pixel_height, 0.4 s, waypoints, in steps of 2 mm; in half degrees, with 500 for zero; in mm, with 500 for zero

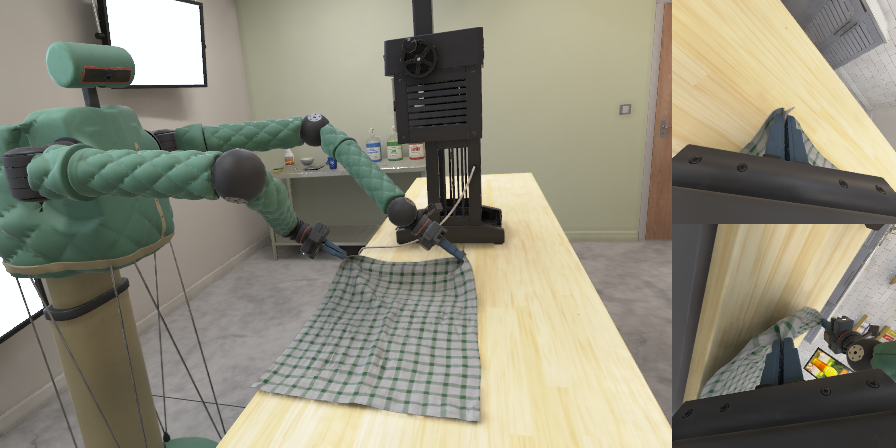R -29 464 1349, 83 49 -27, 56 -67 49, 3. L 315 464 1242, 73 63 -27, 4 -43 -90, 2. Camera 1499, -3 26 97, 99 10 0

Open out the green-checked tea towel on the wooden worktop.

R347261493492496495498 L459263493509498498499
